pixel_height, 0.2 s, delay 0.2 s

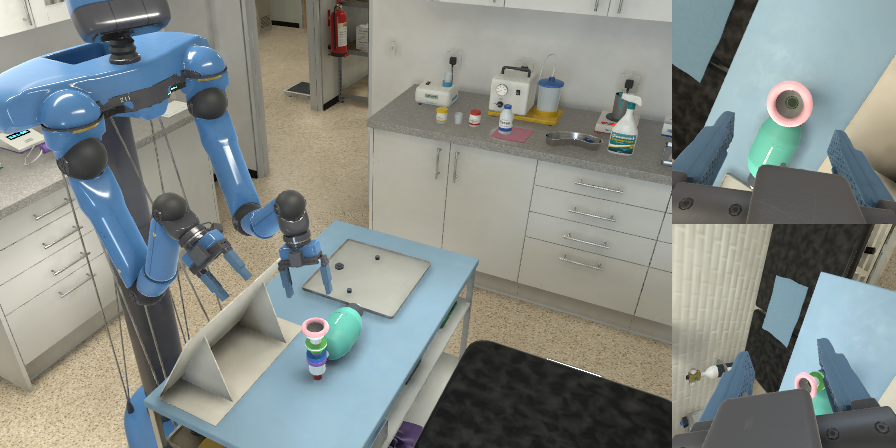R -244 815 1074, 64 64 -42, -74 67 -11, 64. L -88 938 1209, 18 94 -29, -95 24 19, 94. Base. Camera 1222, -1 52 85, 100 2 0

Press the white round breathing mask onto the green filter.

done
